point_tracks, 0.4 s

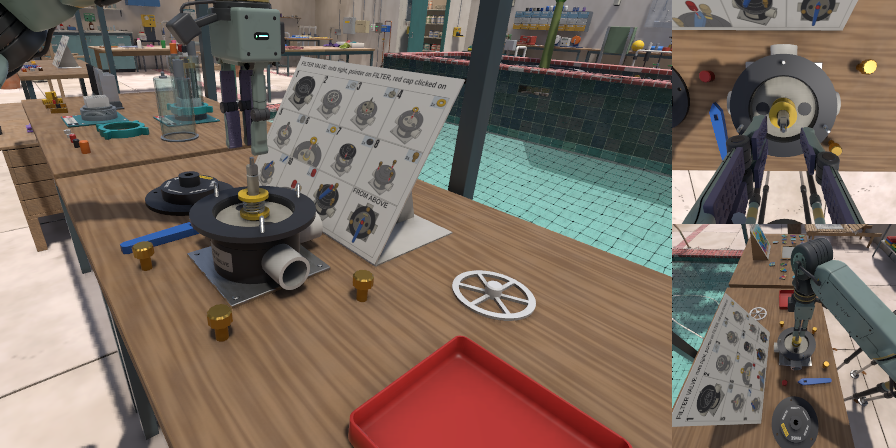R -112 -115 521, -3 89 45, 62 37 -69, 34. Camera 331, 3 -89 -45
0: (243.1, 33.9, 0.467)
1: (240.2, 130.8, 0.540)
2: (259.6, 140.0, 0.503)

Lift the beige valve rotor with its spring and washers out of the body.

0: (245.4, 62.1, 0.481)
1: (242.2, 153.0, 0.554)
2: (261.3, 163.4, 0.517)
